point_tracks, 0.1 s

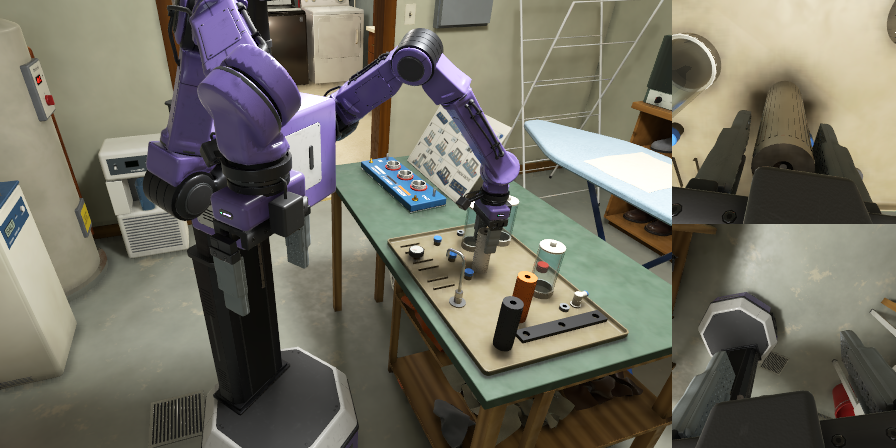R -78 62 519, 1 86 51, -58 42 -70, 94. L 391 47 1165, 1 86 52, 15 51 -85, 56. Base. Camera 736, -1 -86 -51
0: (258.5, 183.6, 0.457)
1: (299.3, 253.2, 0.559)
2: (232.6, 303.0, 0.479)
10: (491.7, 200.6, 1.103)
11: (490.1, 249.0, 1.133)
12: (477.6, 233.2, 1.197)
base: (0.000, 0.000, 0.000)

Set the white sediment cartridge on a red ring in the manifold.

0: (258.4, 183.5, 0.457)
1: (299.1, 253.1, 0.559)
2: (232.5, 302.9, 0.479)
10: (491.4, 201.0, 1.104)
11: (489.9, 249.4, 1.133)
12: (477.5, 233.7, 1.198)
